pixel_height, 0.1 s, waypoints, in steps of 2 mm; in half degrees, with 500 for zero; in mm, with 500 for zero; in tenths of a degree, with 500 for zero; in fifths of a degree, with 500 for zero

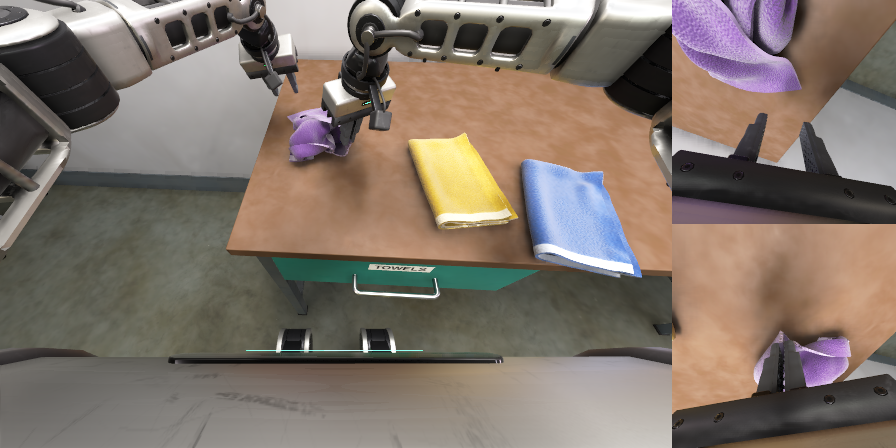R 24 296 397, -13 97 23, -88 0 -48, 4. L -129 297 591, 11 87 47, -99 14 -2, 41. Base. Head 0 58. Camera 1179, 0 85 53, 100 0 0

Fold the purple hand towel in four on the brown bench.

R347136441500501500502 L287094432500524509500 B500500500 E500500
